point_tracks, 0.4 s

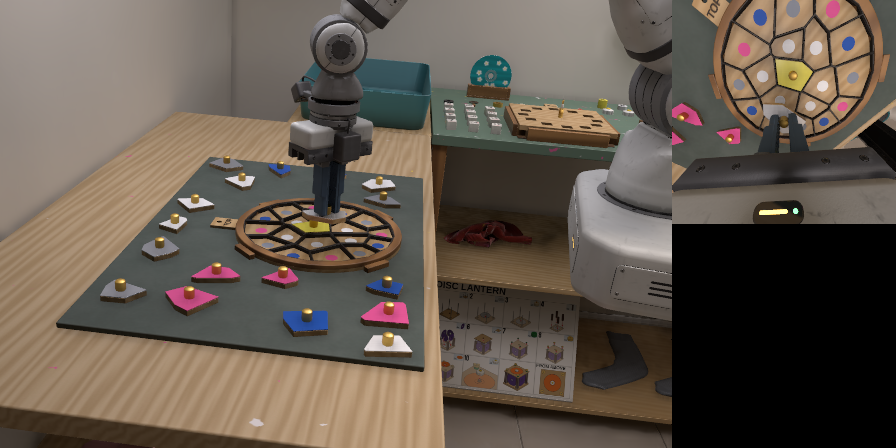R -13 -27 1004, -7 92 38, 79 -18 59, 11. Camera 447, 7 -92 -39
0: (331.8, 121.3, 0.958)
1: (317.3, 205.5, 0.995)
2: (334.9, 201.8, 1.013)

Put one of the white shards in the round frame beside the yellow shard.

0: (325.2, 113.8, 1.048)
1: (313.9, 189.0, 1.095)
2: (327.0, 189.8, 1.096)
